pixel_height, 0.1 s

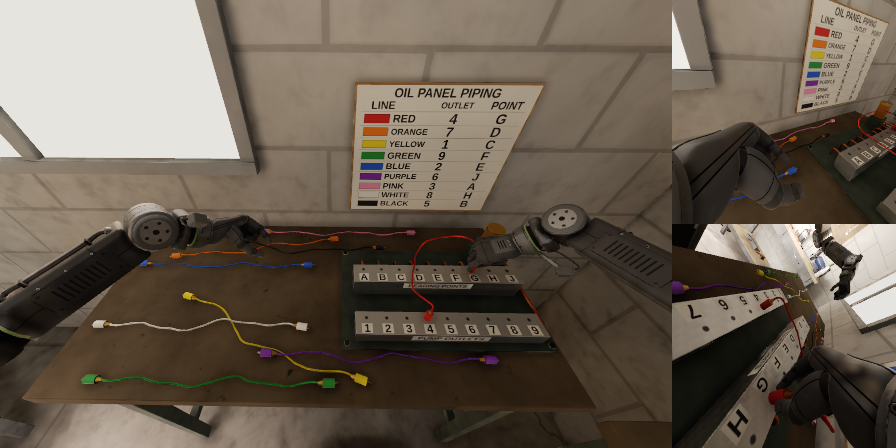R 350 491 379, -2 96 26, -100 -1 -3, 1, tips 6 30 103, 14 51 106, 6 37 54, -8 36 48, -18 34 43. L -160 395 364, 68 72 -15, -18 -4 -98, 17, tips 12 -18 104, 13 -60 106, 5 -37 63, -8 -34 55, -18 -33 50. Base. Head 0 42. Camera 572, 0 67 74, 100 0 0

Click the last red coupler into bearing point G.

R479263103498505500511t506489501i499508499m500499507r500498507l500499506 L289247179492504496499t500500500i500500500m500500500r500500500l500499500 B500500500
